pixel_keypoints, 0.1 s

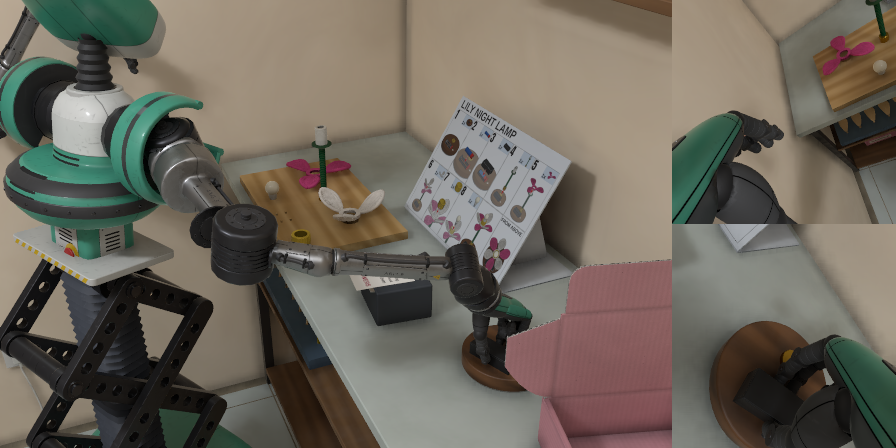R 268 214 1272, 5 92 39, 75 -29 60, 32, tips 15 24 124, 24 70 126, 6 70 125, -10 43 56, -22 41 51. L -536 -358 1785, 4 88 47, -84 28 -46, 96, tips 15 12 123, 21 -106 124, 4 -106 125, -13 -107 122, -28 -104 102. Base. Camera 1649, -4 -88 -47

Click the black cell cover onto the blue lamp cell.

R659578494646683493667663495t500495500i500504500m500504500r500499501l501500501 L266198500 B500500500
